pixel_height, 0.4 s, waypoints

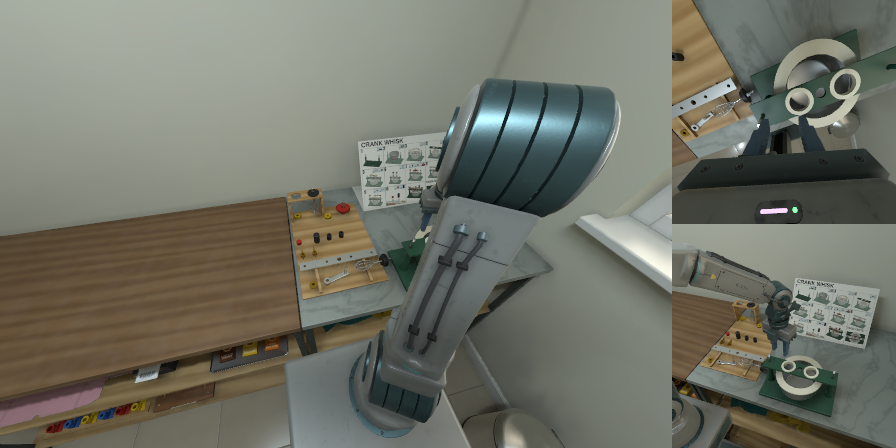R 285 480 454, 0 100 0, 100 0 -8, 41. Base. Head -14 46. Camera 696, 0 72 70, 100 0 0

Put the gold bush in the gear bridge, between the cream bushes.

R396235203500553501500
